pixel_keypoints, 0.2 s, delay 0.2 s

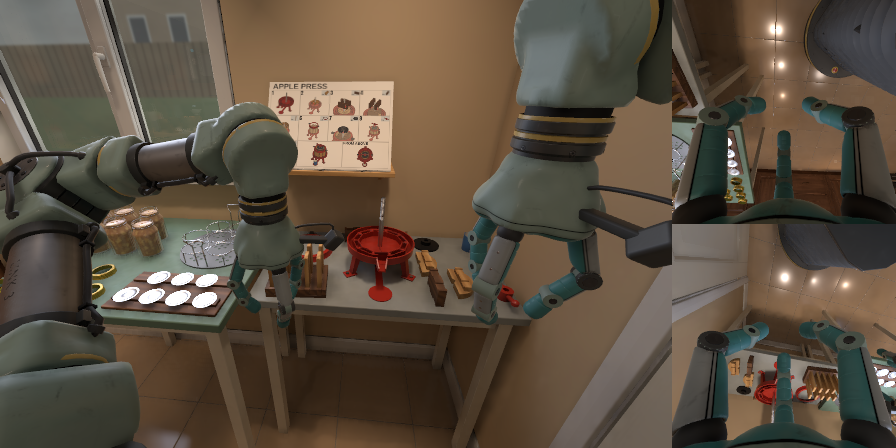R 174 77 283, 0 90 43, -93 -16 34, 41, tips 0 -29 146, 25 14 147, -25 14 147. L -92 124 416, 0 90 43, 48 38 -79, 48, tips 0 32 147, 27 -16 146, -27 -16 147. Base. Head 36 26. Camera 560, 0 -90 -44

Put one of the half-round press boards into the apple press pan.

R699445505699619501629597506t500500500i500501500m500501500 L431516503447641498433598507t500500500i500500500m500499500 B586575549
